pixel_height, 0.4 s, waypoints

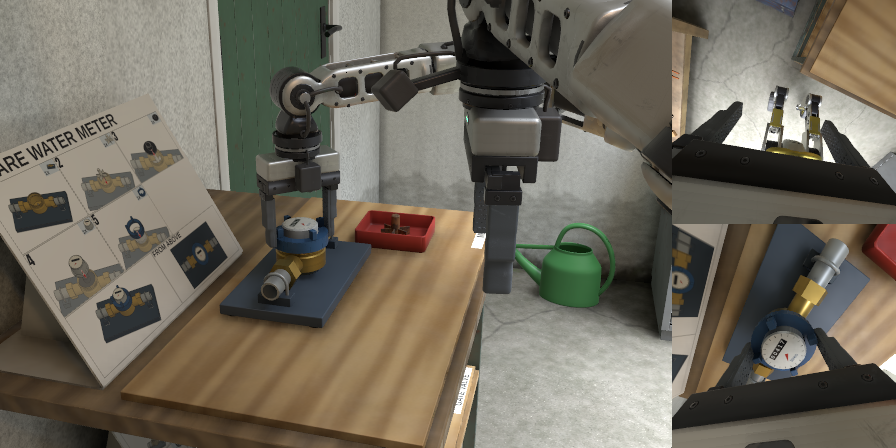R -58 431 1051, 0 100 0, 90 0 44, 81. L 124 254 585, 0 100 0, 10 0 99, 110. Base. Camera 526, 0 37 93, 100 1 0

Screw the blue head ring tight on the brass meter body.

R299231095500599500490 L489245272 B500500500
